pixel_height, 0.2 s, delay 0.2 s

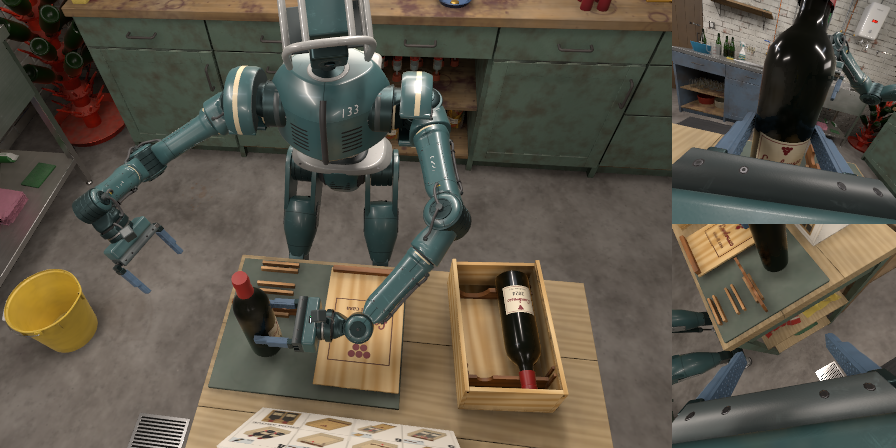R -464 990 657, 51 82 -26, -45 0 -89, 110. L -212 1004 521, -99 2 11, 11 -2 99, 76. Base. Camera 1158, -4 79 61, 100 5 0

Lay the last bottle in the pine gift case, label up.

R161267168500500500500 L282312184508472500490 B500500500
